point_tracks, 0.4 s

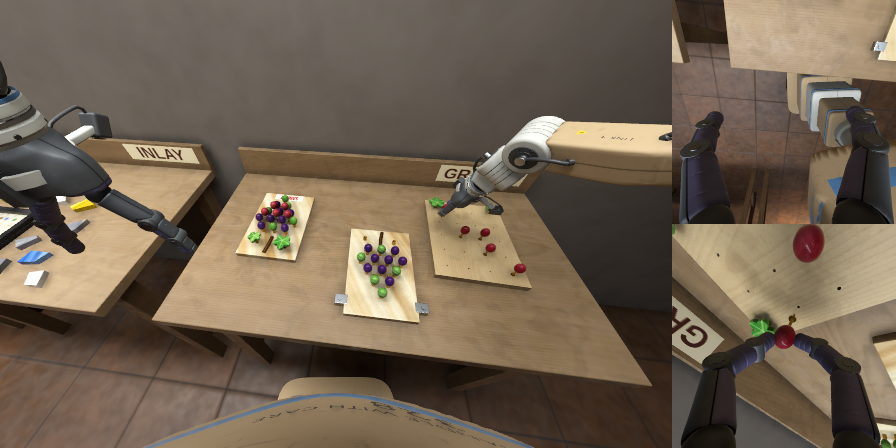R 335 -53 675, 1 25 97, -72 67 -16, 17, tips 0 -17 146, 0 17 146. L -272 27 294, 0 67 75, 100 0 0, 126, tips 0 75 146, 0 -74 147. Base. Camera 558, 0 -66 -75
0: (468.8, 190.0, 0.558)
1: (450.1, 201.5, 0.678)
2: (442.2, 209.6, 0.672)
3: (0.000, -0.017, 0.146)
4: (0.000, 0.017, 0.146)
10: (37.3, 165.3, 0.204)
11: (183.8, 243.5, 0.294)
12: (72.0, 244.0, 0.294)
13: (0.000, 0.075, 0.146)
14: (0.000, -0.074, 0.147)
base: (0.000, 0.000, 0.000)

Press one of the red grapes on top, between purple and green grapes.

0: (464.5, 189.2, 0.502)
1: (443.3, 203.7, 0.620)
2: (438.2, 209.0, 0.617)
3: (0.000, -0.004, 0.141)
4: (0.000, -0.002, 0.139)
10: (36.8, 165.4, 0.204)
11: (183.5, 243.6, 0.294)
12: (71.7, 244.1, 0.293)
